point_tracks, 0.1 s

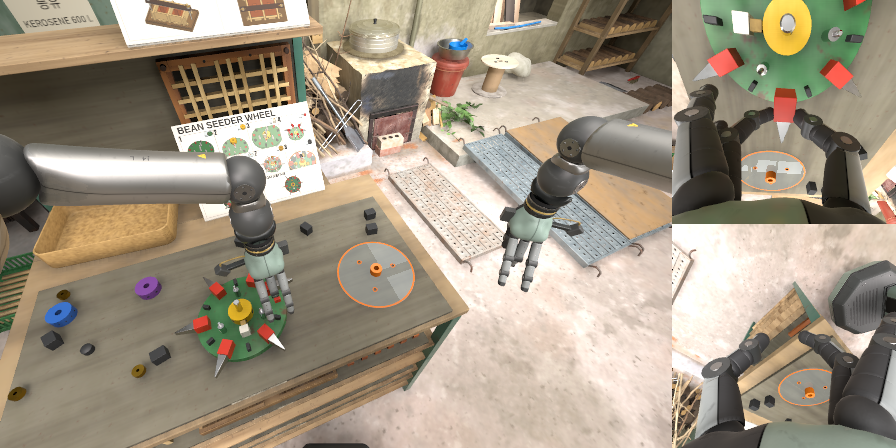R 417 67 726, 0 67 74, -29 71 -64, 33, tips 0 -26 145, 23 102 129, 0 25 146, -23 101 131. L -153 140 703, -1 67 74, -40 -69 61, 18, tips 0 19 144, 23 -79 145, 0 -17 146, -23 -78 145. Base. Head 0 48. Camera 730, 0 -67 -75
0: (531.0, 216.7, 0.636)
1: (505.9, 242.3, 0.743)
2: (507.7, 259.3, 0.709)
3: (0.000, -0.026, 0.145)
4: (0.023, 0.102, 0.129)
5: (0.000, 0.025, 0.146)
6: (-0.023, 0.101, 0.131)
10: (261.5, 252.2, 0.614)
11: (268.0, 276.2, 0.715)
12: (272.3, 289.2, 0.692)
13: (0.000, 0.019, 0.144)
14: (0.023, -0.079, 0.145)
15: (0.000, -0.017, 0.146)
16: (-0.023, -0.078, 0.145)
base: (0.000, 0.000, 0.000)
head: (0.001, 0.837)

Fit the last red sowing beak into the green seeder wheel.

0: (530.7, 216.9, 0.637)
1: (505.7, 242.4, 0.743)
2: (507.4, 259.4, 0.709)
3: (0.000, -0.027, 0.145)
5: (0.000, 0.024, 0.146)
6: (-0.023, 0.104, 0.128)
10: (269.8, 259.3, 0.630)
11: (276.0, 283.8, 0.727)
12: (278.4, 291.9, 0.712)
13: (0.000, 0.002, 0.137)
15: (0.000, 0.008, 0.134)
